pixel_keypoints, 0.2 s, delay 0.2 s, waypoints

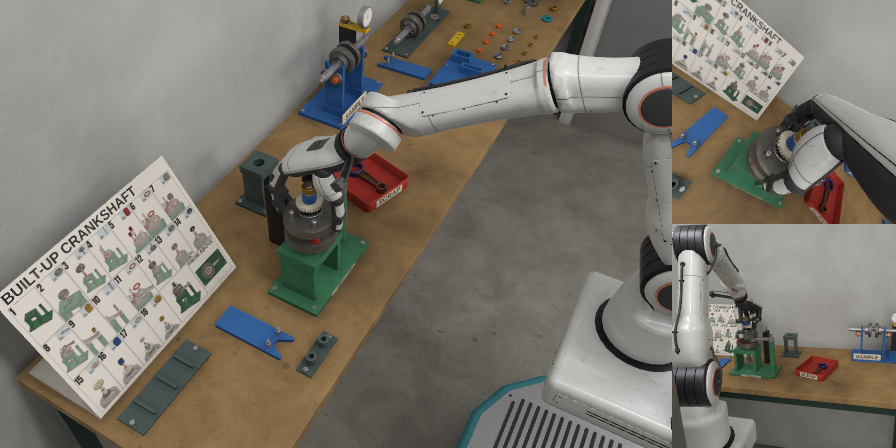R -52 -23 1267, 1 69 73, -87 -36 34, 98, tips 22 6 177, 34 125 178, 9 125 178, -15 61 79, -31 60 72. Base. Camera 1111, 0 -69 -73

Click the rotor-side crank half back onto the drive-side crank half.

R471409496501494495447461497t500497500i500503500m500503500r500500500l501499501 B500500500
